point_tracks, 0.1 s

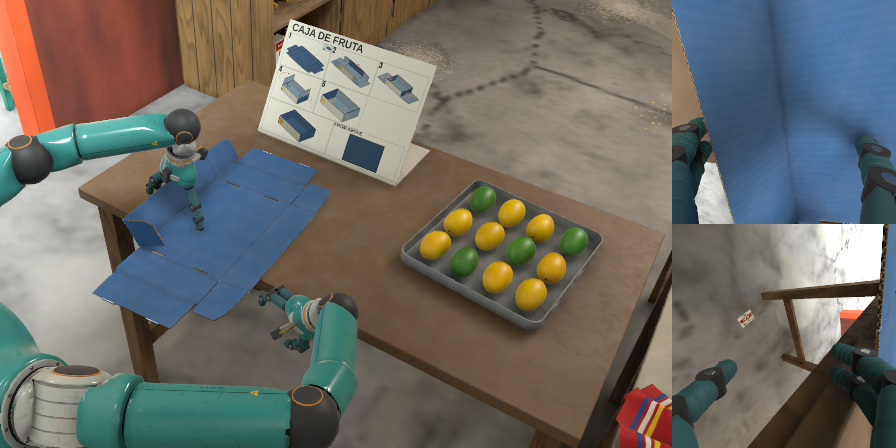R -117 199 1444, -52 18 84, -43 -90 -7, 84, tips 0 -52 145, 12 50 147, -12 50 147. L -359 -42 1584, -22 65 72, 76 58 -29, 126, tips 0 75 146, 12 -74 147, -12 -74 147. Base. Camera 1839, 5 -76 -64
0: (306.2, 316.1, 1.343)
1: (289.0, 342.7, 1.448)
2: (266.7, 297.6, 1.440)
3: (0.000, -0.052, 0.145)
4: (0.012, 0.050, 0.147)
5: (-0.012, 0.050, 0.147)
10: (178.3, 166.1, 1.497)
11: (198.2, 222.9, 1.562)
12: (153.0, 185.8, 1.605)
13: (0.000, 0.075, 0.146)
14: (0.012, -0.074, 0.147)
15: (-0.012, -0.074, 0.147)
base: (0.000, 0.000, 0.000)

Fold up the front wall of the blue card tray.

0: (298.1, 311.5, 1.351)
1: (281.7, 338.4, 1.456)
2: (259.4, 293.2, 1.448)
4: (0.012, 0.051, 0.147)
5: (-0.012, 0.050, 0.146)
10: (181.2, 172.1, 1.503)
11: (198.9, 228.1, 1.572)
12: (153.8, 189.3, 1.609)
13: (0.000, 0.077, 0.145)
